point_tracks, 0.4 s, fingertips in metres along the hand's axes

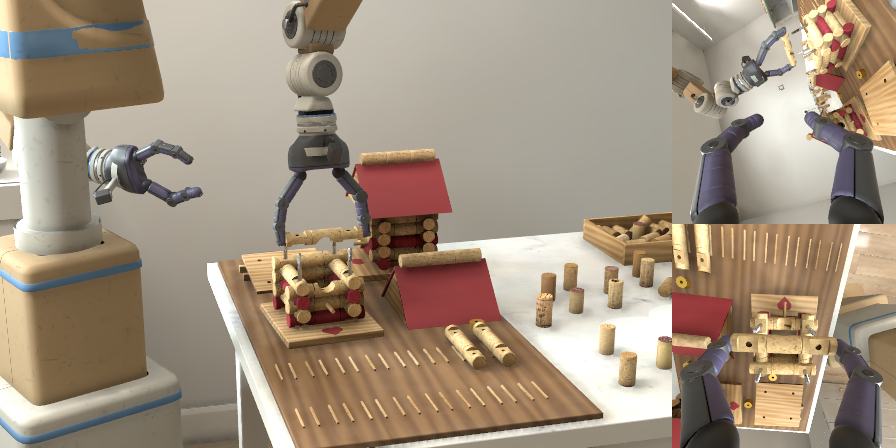R -19 12 1680, 6 99 14, -95 9 -29, 113, tips 0 -65 146, 0 64 147. L -240 -79 1832, 92 11 -38, 16 78 61, 48, tips 0 33 146, 0 -32 146. Base. Camera 658, -1 -96 -29
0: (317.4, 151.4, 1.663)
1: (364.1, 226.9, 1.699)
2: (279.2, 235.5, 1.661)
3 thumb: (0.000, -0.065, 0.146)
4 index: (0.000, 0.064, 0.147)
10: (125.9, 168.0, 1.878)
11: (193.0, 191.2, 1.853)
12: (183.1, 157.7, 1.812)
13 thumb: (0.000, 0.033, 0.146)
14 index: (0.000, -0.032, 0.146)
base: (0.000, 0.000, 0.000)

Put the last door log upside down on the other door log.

0: (318.9, 162.2, 1.660)
1: (360.9, 238.1, 1.694)
2: (285.5, 246.1, 1.659)
3 thumb: (0.000, -0.028, 0.147)
4 index: (0.000, 0.006, 0.141)
10: (125.9, 167.8, 1.878)
11: (193.0, 191.2, 1.853)
12: (183.2, 157.8, 1.812)
